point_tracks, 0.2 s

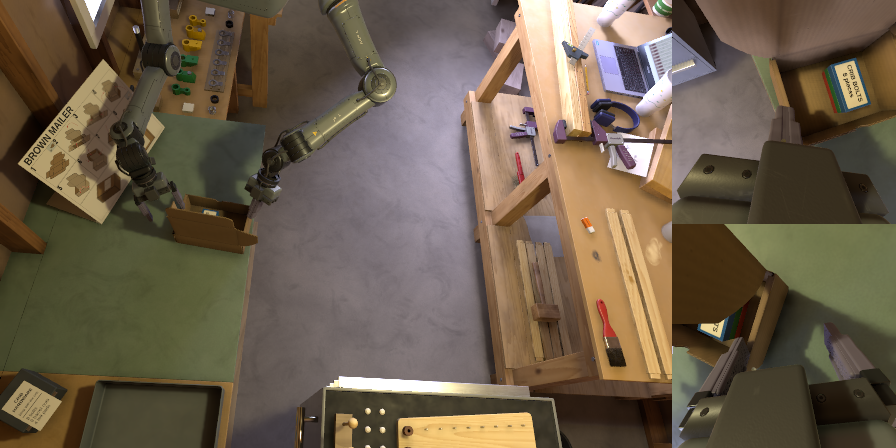R -536 -43 1385, 18 70 69, -92 37 -13, 94. L -262 -32 1381, -43 76 49, -82 -55 13, 0. Base. Camera 2238, 15 -43 -89
0: (146.5, 180.0, 1.302)
1: (182.3, 202.7, 1.392)
2: (147.2, 215.8, 1.378)
10: (265.1, 181.9, 1.323)
11: (248.9, 210.9, 1.383)
12: (254.0, 214.4, 1.380)
base: (0.000, 0.000, 0.000)

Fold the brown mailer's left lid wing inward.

0: (148.3, 180.6, 1.310)
1: (182.8, 203.7, 1.401)
2: (147.4, 216.1, 1.384)
10: (279.5, 189.0, 1.306)
11: (260.2, 217.1, 1.362)
12: (265.1, 221.1, 1.359)
